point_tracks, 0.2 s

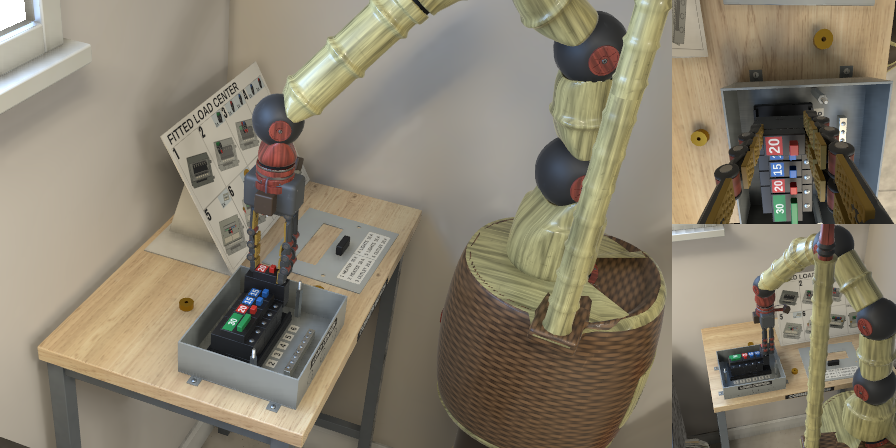R -115 70 1475, -9 84 53, 94 25 -23, 42. Camera 975, 10 -84 -53
0: (272.5, 204.4, 1.411)
1: (252.7, 258.4, 1.483)
2: (285.8, 267.7, 1.468)

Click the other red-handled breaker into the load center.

0: (272.0, 216.5, 1.423)
1: (254.4, 270.2, 1.493)
2: (282.4, 278.2, 1.480)
